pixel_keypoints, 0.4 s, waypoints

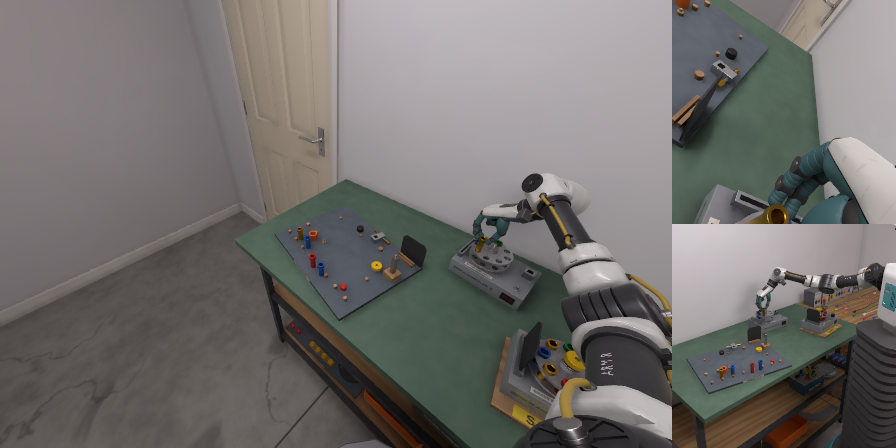R 440 41 772, -3 78 63, -51 -55 66, 14, tips 15 33 124, 23 63 125, 6 60 125, -10 43 56, -22 42 51. Base. Head -22 38. Camera 1524, 0 -78 -62

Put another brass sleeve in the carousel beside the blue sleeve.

R663472505649524511642518499t501513496i499491497m500496498r500500500l501500501 B500500500
